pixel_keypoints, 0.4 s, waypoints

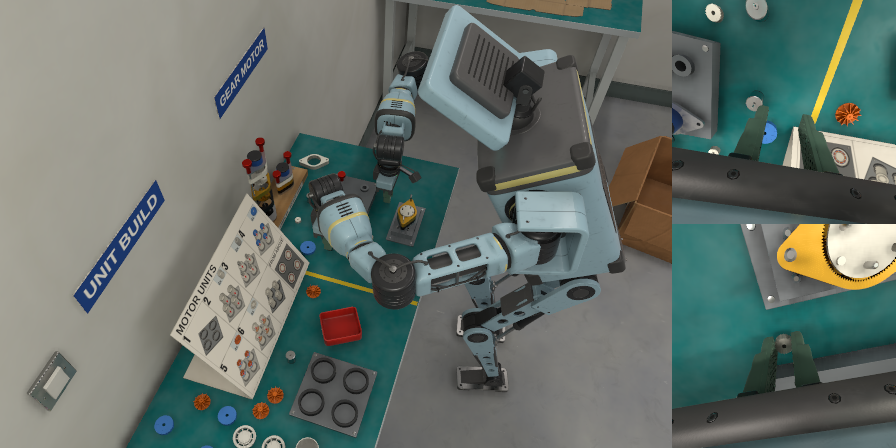R 160 -86 1772, 5 60 80, -33 76 -56, 17. L -15 43 1598, 4 61 79, -33 76 -57, 34. Base. Camera 1395, -4 -61 -79

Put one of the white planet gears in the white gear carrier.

R559400450559437451556447454 L491481500 B500500500
